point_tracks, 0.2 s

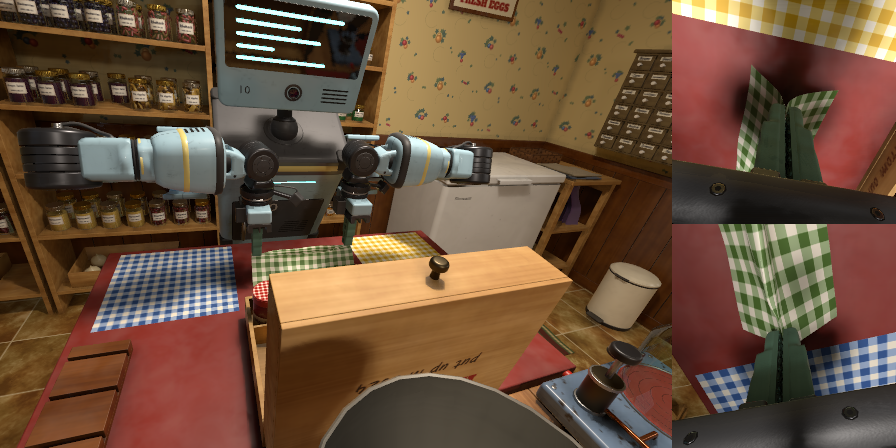R -182 58 740, -12 89 45, 31 46 -83, 2. L 28 39 805, -12 89 45, 32 46 -83, 2. Base. Camera 468, 11 -89 -45
0: (256.1, 200.2, 0.686)
1: (255.1, 245.8, 0.749)
2: (256.1, 250.8, 0.731)
10: (353.2, 193.9, 0.752)
11: (347.9, 240.7, 0.796)
12: (344.8, 236.3, 0.814)
base: (0.000, 0.000, 0.000)

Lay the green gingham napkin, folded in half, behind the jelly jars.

0: (256.1, 194.5, 0.678)
1: (255.1, 241.3, 0.740)
2: (256.1, 245.8, 0.723)
10: (354.5, 189.2, 0.745)
11: (349.3, 237.1, 0.788)
12: (345.7, 232.1, 0.809)
